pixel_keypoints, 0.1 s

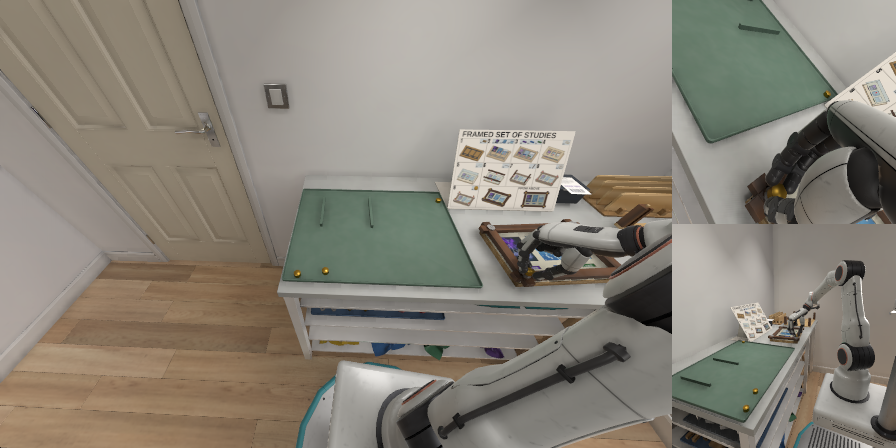R 548 126 625, -1 72 70, -47 -62 63, 11, tips 21 48 177, 34 79 178, 9 82 178, -14 61 79, -31 60 72. Base. Camera 609, 0 -71 -71

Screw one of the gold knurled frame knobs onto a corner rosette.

R723523503697570508689562497t502517495i498492497m500492497r500500500l501500500 B500500500
